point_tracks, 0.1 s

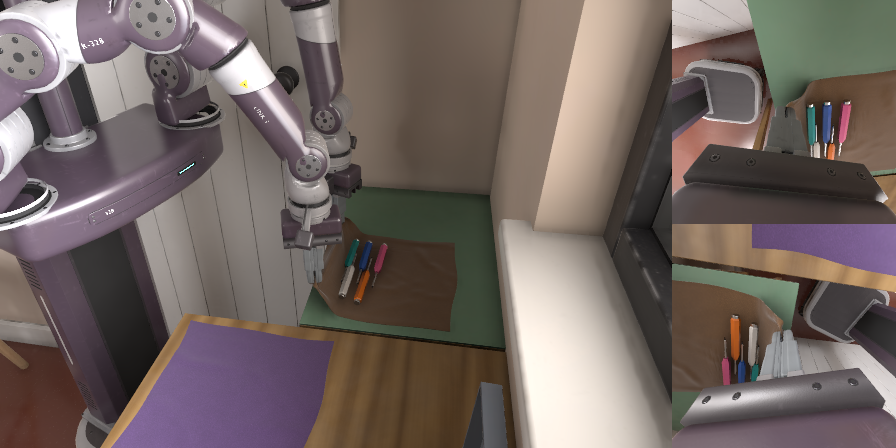R -38 85 879, 2 83 55, -99 9 -10, 3. L 0 -10 1021, 4 83 55, 84 27 -47, 2. Base. Camera 1371, -3 -83 -55
0: (309.4, 213.5, 0.812)
1: (319.6, 271.1, 0.880)
2: (306.6, 272.4, 0.878)
10: (332.9, 164.7, 0.955)
11: (339.8, 219.6, 1.016)
12: (330.6, 216.7, 1.026)
base: (0.000, 0.000, 0.000)

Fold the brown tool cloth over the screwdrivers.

0: (326.8, 209.0, 0.801)
1: (336.2, 268.9, 0.866)
2: (322.0, 267.6, 0.869)
10: (347.4, 160.2, 0.942)
11: (353.6, 215.1, 1.006)
12: (343.9, 214.0, 1.011)
